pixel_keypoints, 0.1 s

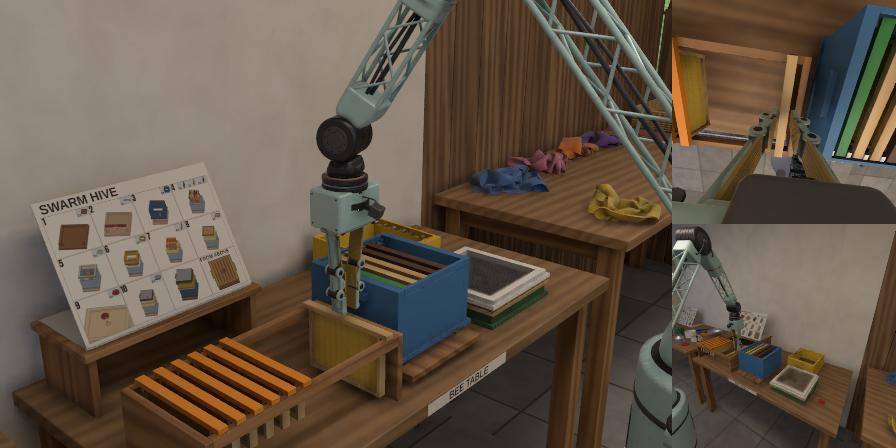R 19 152 1573, 1 94 33, 68 -25 69, 25. Base. Camera 874, -1 -94 -34

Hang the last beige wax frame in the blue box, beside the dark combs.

R508537503 B500500500
